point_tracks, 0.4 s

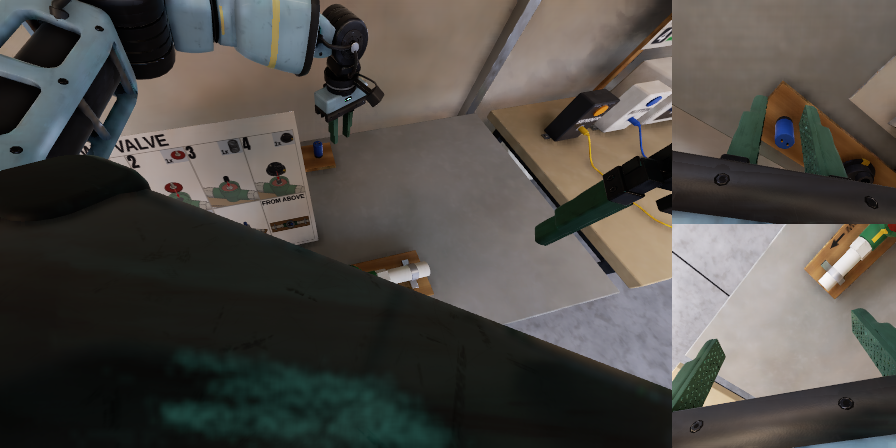R 262 27 205, 0 48 88, -93 -33 18, 110. L 11 -229 575, 0 48 88, -78 55 -30, 30. Base. Head 22 62. Camera 534, 0 -47 -88
0: (925.6, 154.1, 0.099)
1: (708.3, 278.4, 0.193)
2: (543.4, 228.5, 0.216)
10: (340.2, 86.3, 0.470)
11: (331.7, 137.9, 0.568)
12: (346.6, 129.7, 0.583)
base: (0.000, 0.000, 0.000)
head: (0.382, 1.083)

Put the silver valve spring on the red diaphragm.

0: (925.2, 154.1, 0.099)
1: (708.1, 278.5, 0.193)
2: (543.2, 228.6, 0.216)
10: (303.2, 73.0, 0.496)
11: (301.1, 124.4, 0.594)
12: (316.2, 116.8, 0.609)
